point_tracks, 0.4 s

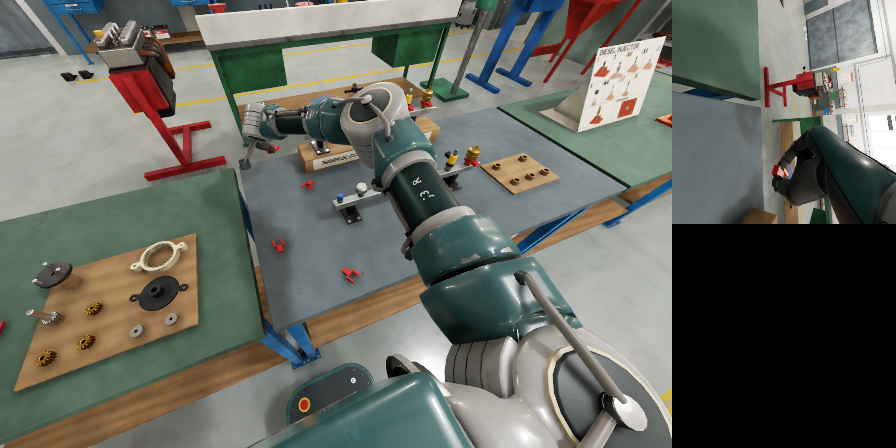R -225 -250 748, 28 8 96, -88 -39 28, 3, tips 15 34 124, 16 59 125, 7 44 66, -10 42 58, -21 41 53. Base. Camera 553, 0 -59 -80
0: (243.7, 131.3, 0.633)
1: (270.4, 149.2, 0.745)
2: (265.0, 147.2, 0.751)
3: (0.015, 0.034, 0.124)
4: (0.016, 0.059, 0.125)
5: (0.007, 0.044, 0.066)
6: (-0.010, 0.042, 0.058)
7: (-0.021, 0.041, 0.053)
base: (0.000, 0.000, 0.000)

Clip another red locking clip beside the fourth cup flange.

0: (258.8, 105.5, 0.562)
1: (285.4, 129.7, 0.674)
2: (280.1, 127.9, 0.679)
3: (0.017, 0.045, 0.121)
4: (0.018, 0.047, 0.121)
5: (0.007, 0.045, 0.064)
6: (-0.010, 0.042, 0.057)
7: (-0.021, 0.041, 0.052)
